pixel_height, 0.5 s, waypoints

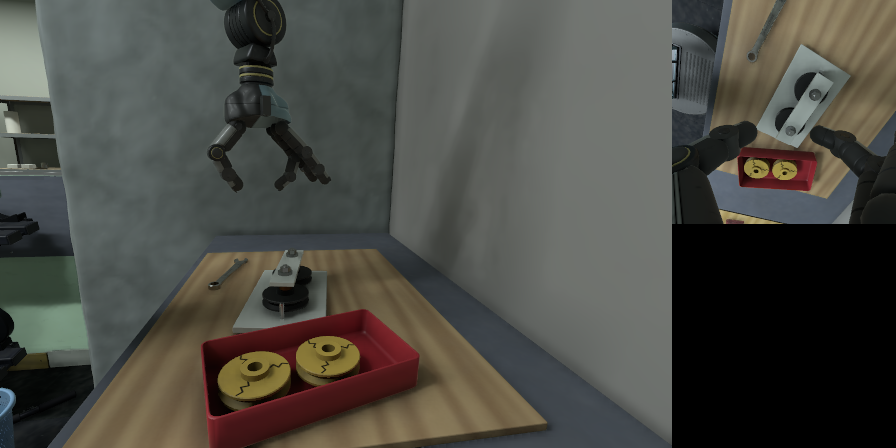R -146 58 618, 0 100 0, 89 0 46, 59, tips 0 -42 167, 30 124 157, 0 40 169, -30 124 157. Camera 299, 1 21 98, 100 -2 0

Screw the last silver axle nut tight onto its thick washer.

done
